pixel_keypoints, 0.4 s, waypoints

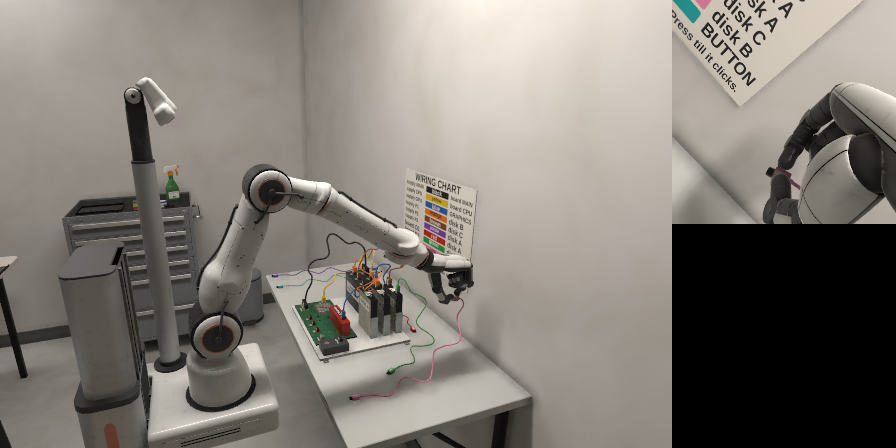R 372 228 1279, 37 89 26, 80 -45 40, 1, tips 25 49 155, 27 78 157, 9 64 88, -15 61 79, -32 60 72. Base. Camera 814, -1 -96 -29

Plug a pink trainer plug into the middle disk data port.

R605558502617610502619606499t502510495i501492496m500500501r500500499l501500500 B499500500
